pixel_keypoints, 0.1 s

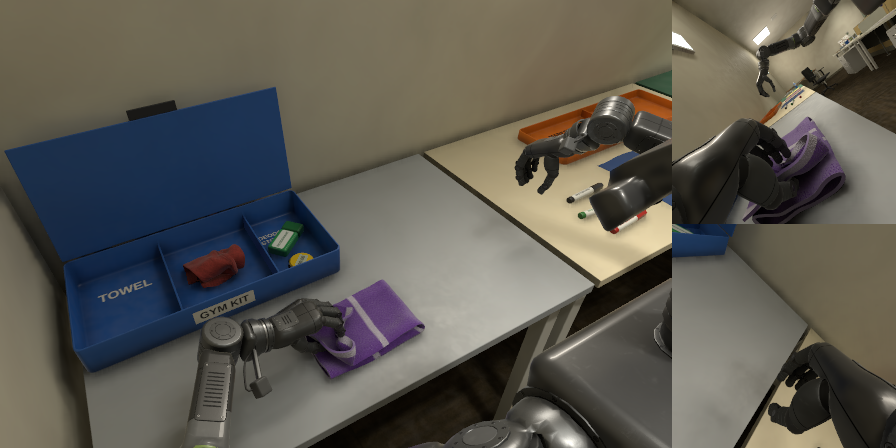R 452 -92 1057, 2 77 64, -62 -49 62, 30, tips 15 24 124, 21 69 125, 4 70 125, -12 70 121, -27 72 109. L -12 222 891, 52 44 73, -70 71 6, 28, tips 15 -25 124, 21 -69 125, 4 -69 126, -13 -68 121, -28 -71 109. Base. Camera 777, -3 -77 -64

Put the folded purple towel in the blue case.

R708370500703445502686433498t500500500i500499500m500501500r500500500l500500500 L445645484471688486492658486t500505500i500495500m500495500r500495500l500495500 B500500500
